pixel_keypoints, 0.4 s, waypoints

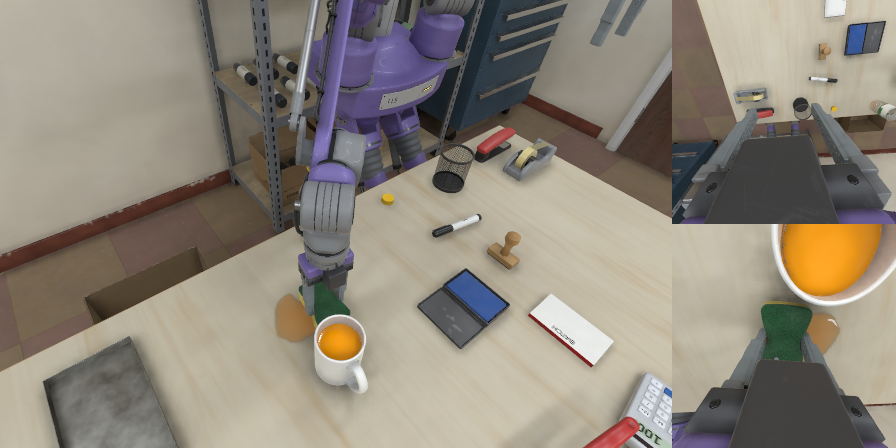R -21 143 691, -4 69 72, -88 31 -35, 48. L 472 -328 650, -5 69 72, -79 41 -45, 80. Camera 632, 5 -69 -72

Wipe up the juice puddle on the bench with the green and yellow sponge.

R468575497485624496454644498 L819113500
